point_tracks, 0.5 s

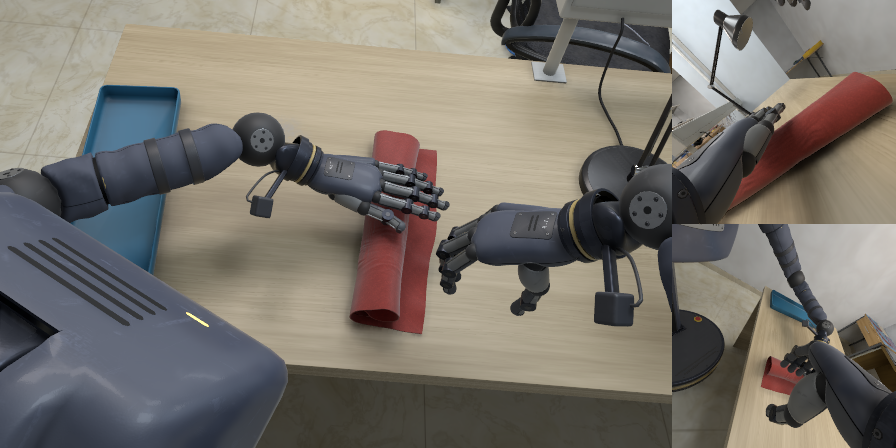R 163 75 737, -7 59 81, -92 -35 17, 60, tips 15 9 124, 21 84 125, 4 84 125, -13 85 122, -27 87 110. L 61 4 1004, 38 61 70, -91 11 41, 30, tips 56 -103 74, 27 -144 97, 5 -153 102, -18 -145 97, -40 -123 85. Camera 821, 7 -59 -81
0: (515.9, 227.9, 0.640)
1: (519.8, 305.4, 0.730)
2: (449.7, 278.9, 0.744)
3: (0.015, 0.009, 0.124)
4: (0.021, 0.084, 0.125)
5: (0.004, 0.084, 0.125)
6: (-0.013, 0.085, 0.122)
7: (-0.027, 0.087, 0.110)
10: (345.8, 172.4, 0.921)
11: (360.3, 227.3, 1.014)
12: (391.7, 223.8, 0.994)
13: (0.056, -0.103, 0.074)
14: (0.027, -0.144, 0.097)
15: (0.005, -0.153, 0.102)
16: (-0.018, -0.145, 0.097)
17: (-0.040, -0.123, 0.085)

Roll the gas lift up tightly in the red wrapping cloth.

0: (515.6, 227.7, 0.640)
1: (519.6, 305.3, 0.730)
2: (449.3, 278.8, 0.744)
10: (360.9, 186.2, 0.939)
11: (374.0, 238.8, 1.033)
12: (404.7, 235.6, 1.013)
17: (-0.040, -0.122, 0.086)
